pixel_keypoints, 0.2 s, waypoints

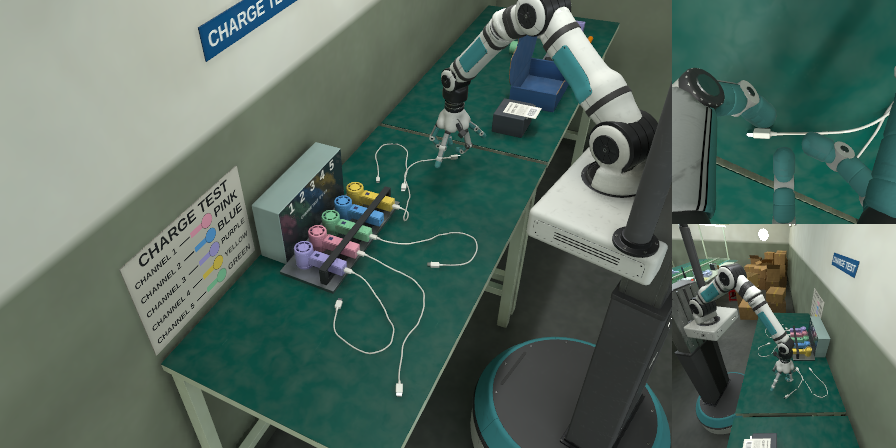R 372 -239 1962, 7 76 65, -67 -44 60, 30, tips 0 -23 133, 113 -36 129, 13 18 132, -13 19 133, -112 -36 129. Base. Camera 1218, -7 -76 -65

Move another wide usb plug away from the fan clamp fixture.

R620339518621393516613381518t500500500i500500500m500500500r500500500l501500501
